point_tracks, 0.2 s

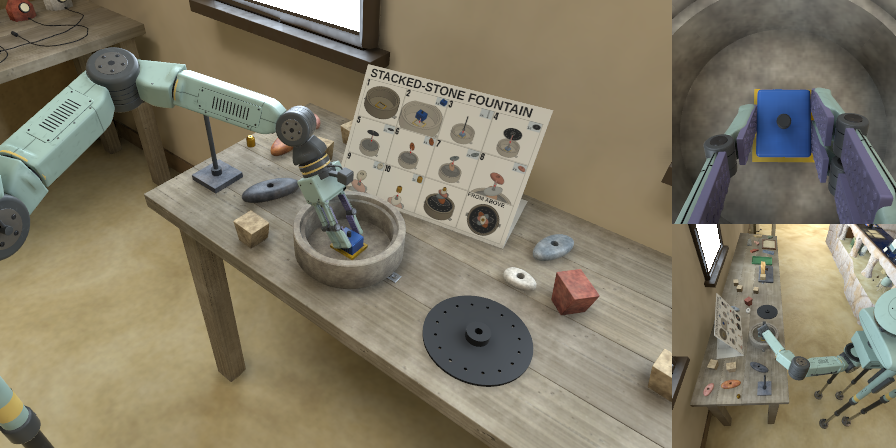R 25 20 1089, 41 86 30, -64 51 -57, 39. Base. Camera 785, 0 -75 -66
0: (322.6, 181.8, 1.054)
1: (355.6, 225.3, 1.106)
2: (337.7, 240.0, 1.072)
base: (0.000, 0.000, 0.000)

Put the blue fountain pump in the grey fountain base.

0: (323.3, 180.7, 1.051)
1: (359.5, 221.7, 1.110)
2: (334.2, 242.1, 1.064)
